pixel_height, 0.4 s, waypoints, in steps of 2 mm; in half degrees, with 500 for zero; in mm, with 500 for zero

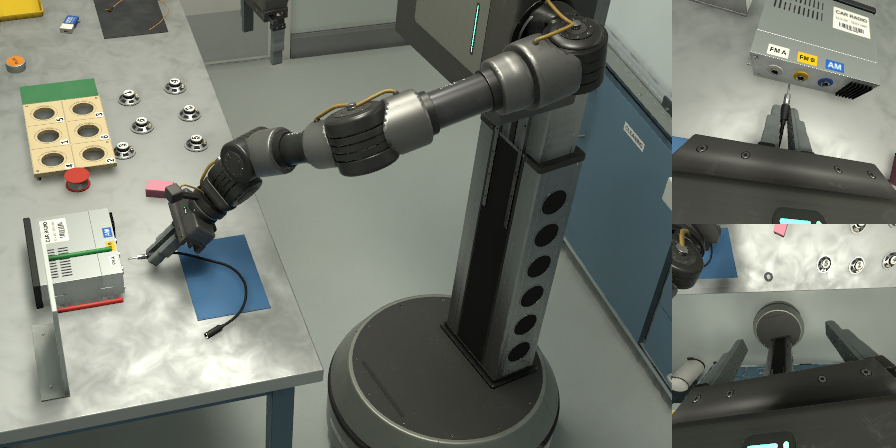R -76 1081 1751, 0 100 0, -47 0 88, 110. L -250 1369 1482, -68 71 -20, -29 0 96, 12. Camera 2250, 4 65 76, 100 -5 0

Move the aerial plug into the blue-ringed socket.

R261040584500500500500 L149236441500500500488
